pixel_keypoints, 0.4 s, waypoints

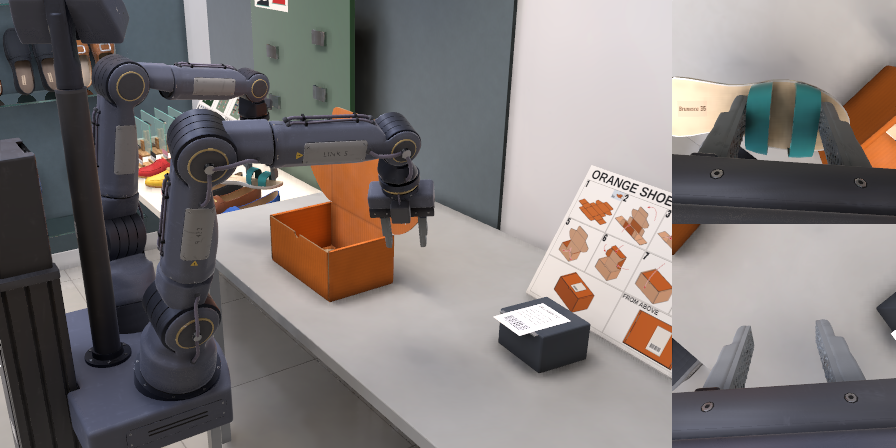R 127 27 1358, 14 74 66, 98 -2 -18, 50. L -180 -125 1819, 7 86 50, 94 11 -32, 56. Base. Camera 738, -1 -93 -37

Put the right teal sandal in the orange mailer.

R563445500 L446379436466455431444446442 B500500500
